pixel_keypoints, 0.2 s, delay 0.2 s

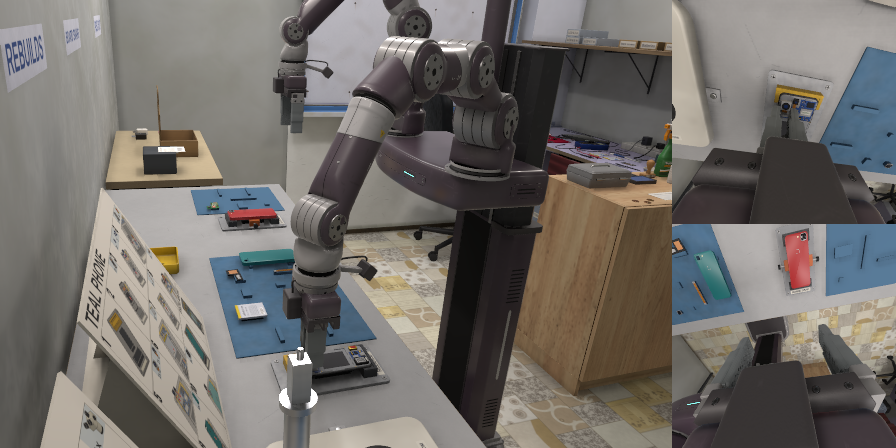R -114 -253 1358, -6 93 35, -32 -35 88, 94. L -37 204 827, -6 93 35, -32 -35 88, 12. Base. Camera 534, 6 -93 -35

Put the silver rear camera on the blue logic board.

R456278500 L478603506471697503476712508 B500500500
